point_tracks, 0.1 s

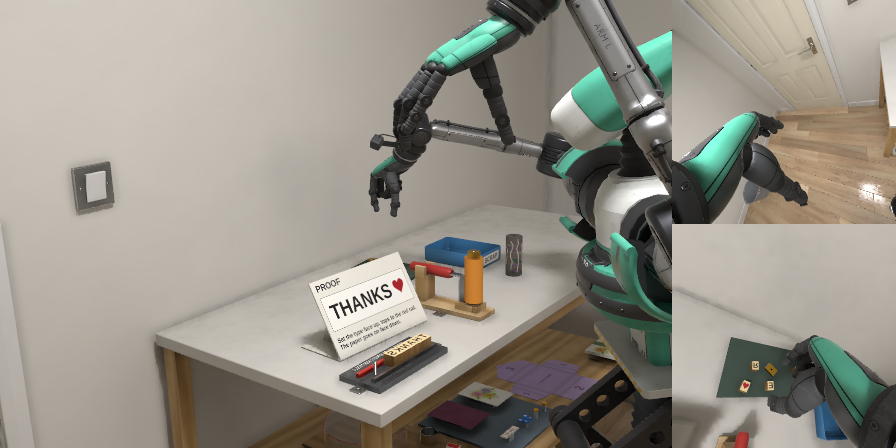R 114 -36 1873, 1 98 21, -54 -17 82, 33, tips 15 13 125, 15 80 125, 7 43 74, -10 40 66, -21 39 59. L 138 -100 919, 3 97 25, 100 -2 -4, 96, tips 15 12 123, 21 -106 124, 4 -106 125, -13 -107 122, -28 -104 102. Base. Camera 652, -4 -97 -25
0: (383.9, 156.4, 1.848)
1: (390.7, 209.3, 1.851)
2: (377.1, 205.7, 1.895)
3: (0.015, 0.013, 0.125)
4: (0.015, 0.080, 0.125)
5: (0.007, 0.043, 0.074)
6: (-0.010, 0.040, 0.066)
7: (-0.021, 0.039, 0.059)
10: (455.5, 27.7, 0.889)
11: (506.1, 133.9, 0.917)
12: (404.3, 136.8, 0.922)
13: (0.015, 0.012, 0.123)
14: (0.021, -0.106, 0.124)
15: (0.004, -0.106, 0.125)
16: (-0.013, -0.107, 0.122)
17: (-0.028, -0.104, 0.102)
base: (0.000, 0.000, 0.000)

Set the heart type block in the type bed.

0: (378.8, 158.6, 1.844)
1: (386.8, 211.4, 1.850)
2: (372.5, 207.9, 1.892)
5: (0.007, 0.044, 0.074)
10: (455.3, 27.7, 0.889)
11: (505.9, 134.0, 0.917)
12: (404.2, 136.9, 0.922)
